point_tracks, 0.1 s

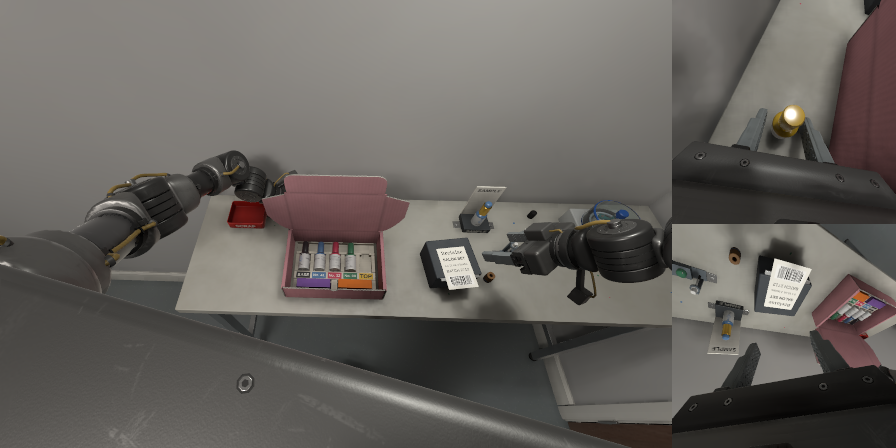R 349 47 633, -33 5 94, -82 48 -31, 70. L -84 -32 923, 66 34 67, 10 84 -53, 47. Base. Head 15 58. Camera 793, 0 -54 -84
0: (560.1, 247.4, 0.520)
1: (514.6, 235.0, 0.647)
2: (486.8, 256.7, 0.619)
10: (276.7, 197.1, 0.843)
11: (308.3, 221.8, 0.905)
12: (307.1, 204.0, 0.941)
base: (0.000, 0.000, 0.000)
head: (0.261, 1.005)

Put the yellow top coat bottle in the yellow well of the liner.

0: (559.9, 247.4, 0.519)
1: (514.4, 235.0, 0.647)
2: (486.6, 256.7, 0.619)
10: (276.7, 197.0, 0.843)
11: (308.0, 216.2, 0.916)
12: (307.5, 209.1, 0.930)
head: (0.263, 1.004)
